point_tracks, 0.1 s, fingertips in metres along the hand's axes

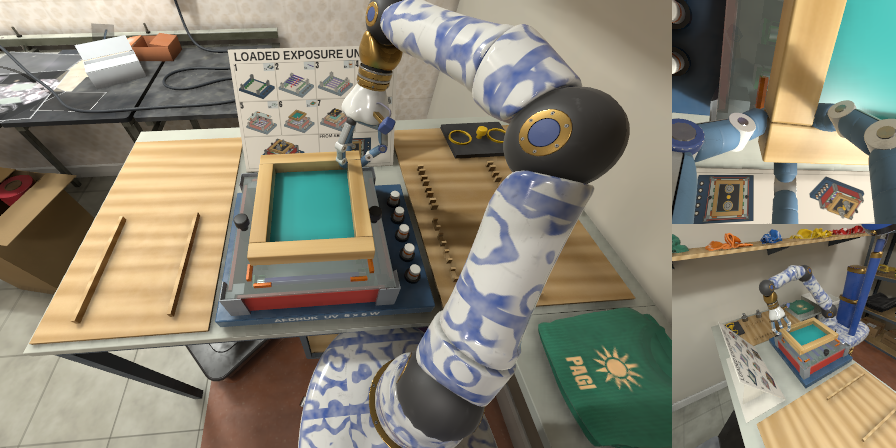R 37 -140 623, -18 73 66, -96 -28 4, 29, tips 0 -20 145, 22 13 147, -18 12 146. Base. Head -5 53. Camera 580, 0 -60 -80
0: (366.9, 100.5, 0.544)
1: (363.6, 160.3, 0.622)
2: (341.3, 154.1, 0.623)
3 thumb: (0.000, -0.020, 0.145)
4 index: (0.022, 0.013, 0.147)
5 middle: (-0.018, 0.012, 0.146)
base: (0.000, 0.000, 0.000)
head: (-0.086, 0.926)

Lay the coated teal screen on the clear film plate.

0: (363.7, 105.8, 0.546)
1: (364.3, 164.6, 0.625)
2: (338.8, 158.1, 0.629)
3 thumb: (0.002, 0.017, 0.120)
4 index: (-0.026, -0.013, 0.089)
5 middle: (0.028, -0.015, 0.098)
head: (-0.088, 0.926)
